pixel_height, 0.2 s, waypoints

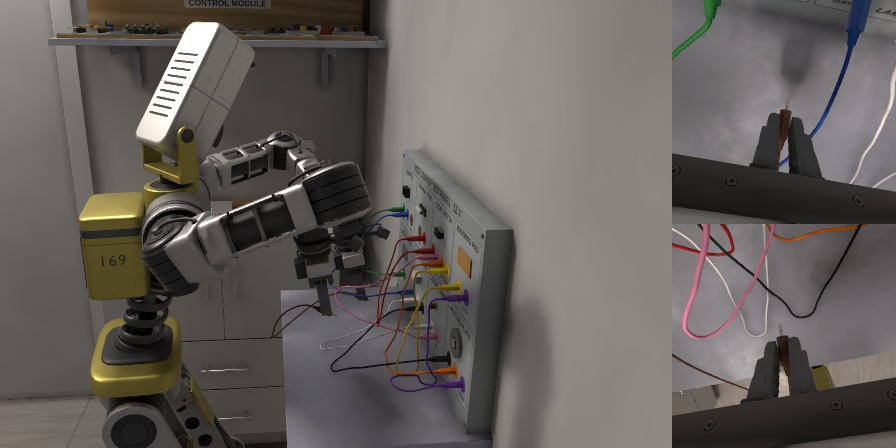R -15 558 1102, 17 99 2, 11 0 -99, 11. L 68 623 1304, 22 97 0, 4 -1 -100, 11. Base. Camera 685, 0 32 95, 100 -1 0

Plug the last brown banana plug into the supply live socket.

R330277177511501490489 L353257152491496487489 B500500500
